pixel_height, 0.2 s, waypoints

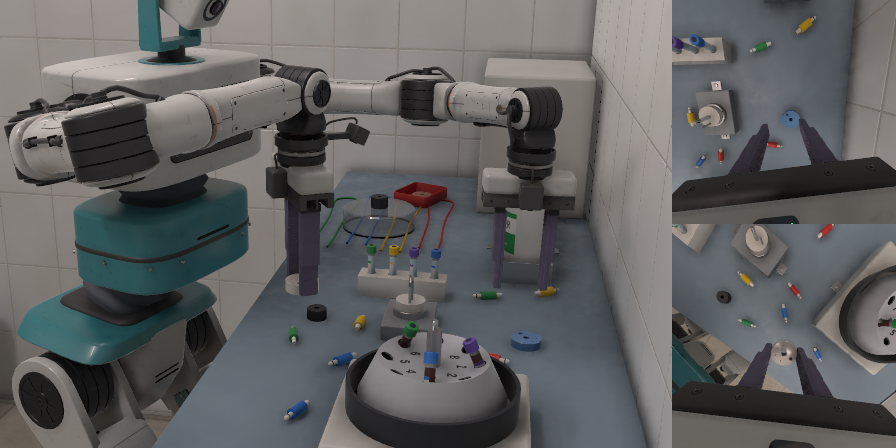R -43 446 1137, 0 100 0, 34 0 -94, 45. L 280 487 1245, -1 100 1, 100 1 -8, 56. Base. Camera 589, 0 31 95, 100 -1 0

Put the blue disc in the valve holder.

R301278143500500500490 L529296079499500499500 B500500500
